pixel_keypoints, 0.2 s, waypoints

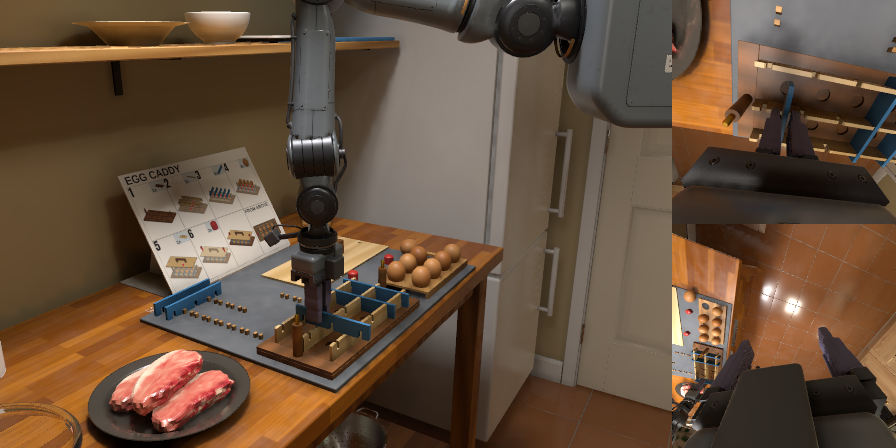R 601 -309 1337, 1 95 30, 100 1 -6, 94. L -32 160 1073, 0 95 30, 54 -25 80, 14. Base. Camera 559, -1 -95 -30

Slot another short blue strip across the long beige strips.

L481537500484627495478634505 B500500500
